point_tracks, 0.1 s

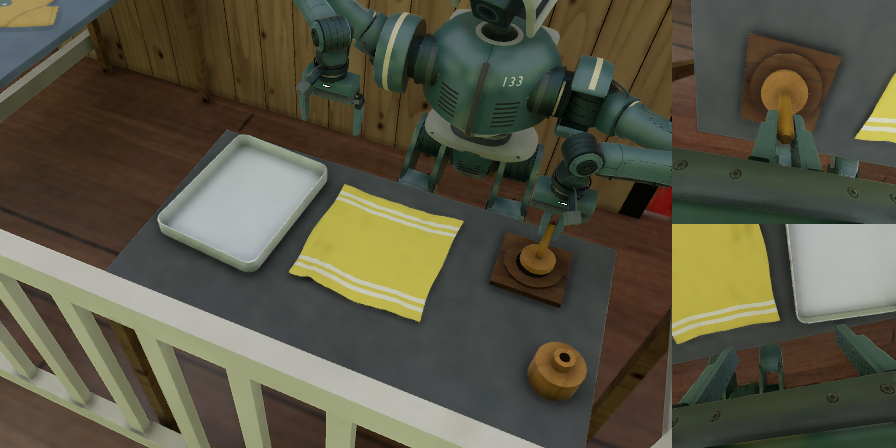R -11 -222 1286, -1 66 75, -92 -31 25, 110. L 433 14 1214, -1 66 76, -92 -31 26, 15. Base. Camera 1051, 2 -66 -75
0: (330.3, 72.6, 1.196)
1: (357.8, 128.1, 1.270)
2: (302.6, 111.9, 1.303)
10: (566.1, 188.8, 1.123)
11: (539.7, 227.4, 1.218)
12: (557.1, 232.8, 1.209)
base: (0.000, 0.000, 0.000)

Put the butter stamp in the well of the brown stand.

10: (565.4, 189.0, 1.125)
11: (542.7, 228.7, 1.219)
12: (552.6, 231.7, 1.214)
